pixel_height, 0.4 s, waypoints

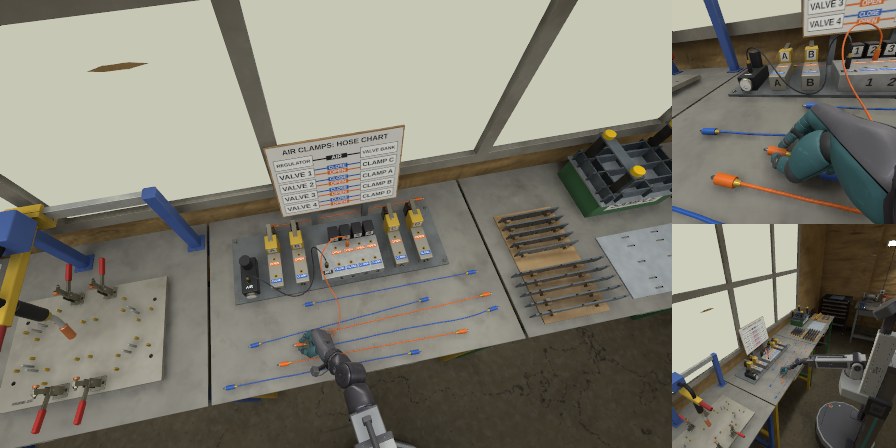R -136 1153 162, -68 73 -6, -7 1 100, 0, tips 18 39 122, 16 62 122, 7 32 75, -8 28 68, -16 31 58. Base. Camera 1165, -2 88 47, 100 2 0

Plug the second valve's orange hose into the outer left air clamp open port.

R301344014500499500500t499516494i502487496m500500497r500500497l500500500 B500500500
